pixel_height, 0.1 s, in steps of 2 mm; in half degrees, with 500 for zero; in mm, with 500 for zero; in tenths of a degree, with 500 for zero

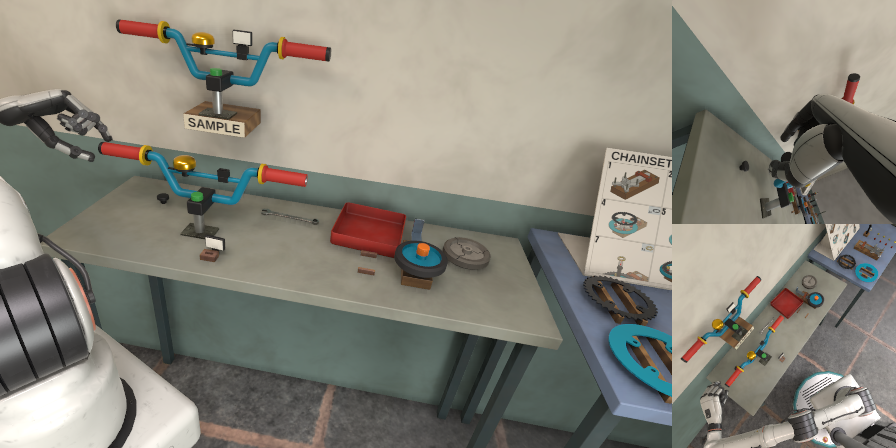R -557 411 960, 72 69 12, 35 -51 79, 25, tips 21 34 176, 21 99 178, 9 62 105, -14 57 94, -30 56 83. Base. Camera 1377, 5 52 85, 99 -10 0

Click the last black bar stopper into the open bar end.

R107147476497510514501t500500500i500500500m500500500r500500500l500499501 B500500500
